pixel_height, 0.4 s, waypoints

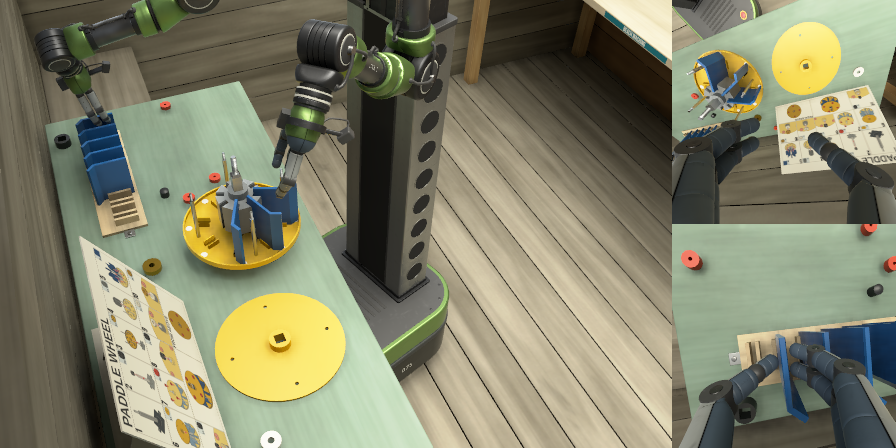R -591 1115 1479, 27 96 -4, 34 -13 -93, 12, tips 0 -15 146, 12 14 147, -12 13 147. L -95 838 942, -35 94 0, 0 0 -100, 52, tips 0 35 145, 12 -34 146, -12 -34 147. Base. Camera 1230, 0 71 70, 100 1 0

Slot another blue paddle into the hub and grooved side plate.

R100115115500500500488t500505499i500492500m500494499 L282175391500501500499t500500500i500500500 B500500500
